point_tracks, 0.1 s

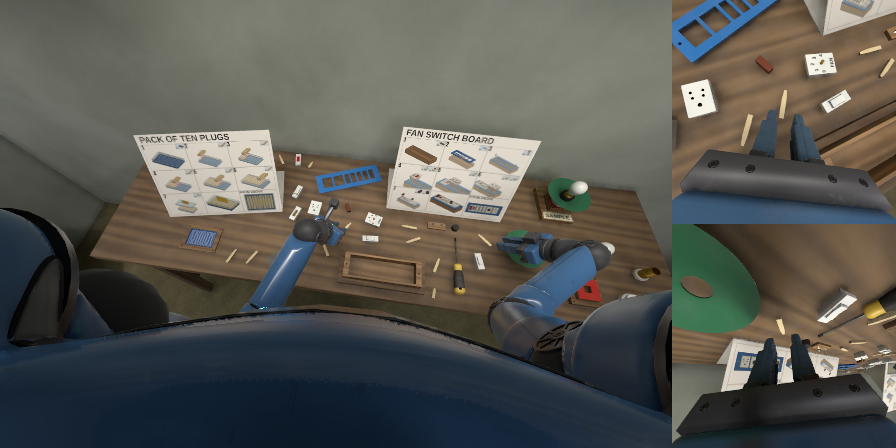R 557 65 858, -35 -6 93, -80 54 -27, 22. L 10 16 883, 38 -3 93, 75 59 -29, 22. Base. Camera 870, 0 -44 -90
0: (543.6, 248.3, 0.746)
1: (507.5, 239.1, 0.863)
2: (499.4, 246.3, 0.852)
10: (323.3, 229.5, 0.772)
11: (342.8, 231.6, 0.877)
12: (333.3, 224.2, 0.889)
base: (0.000, 0.000, 0.000)

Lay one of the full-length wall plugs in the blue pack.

0: (543.5, 248.3, 0.746)
1: (507.5, 239.1, 0.864)
2: (499.4, 246.2, 0.852)
10: (325.3, 229.6, 0.785)
11: (344.3, 231.4, 0.890)
12: (335.0, 224.1, 0.902)
